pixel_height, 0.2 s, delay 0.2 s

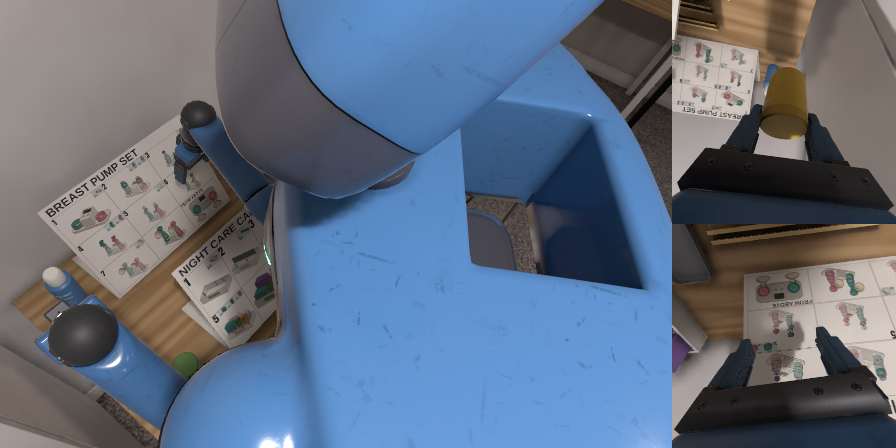R -288 927 764, -24 96 15, -51 0 -86, 83. L -365 744 258, -48 81 33, -59 -1 -81, 57. Base. Camera 1131, 9 83 55, 99 -10 0

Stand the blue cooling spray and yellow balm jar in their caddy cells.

R184170208500497500500 L072323388500500500493 B500499500
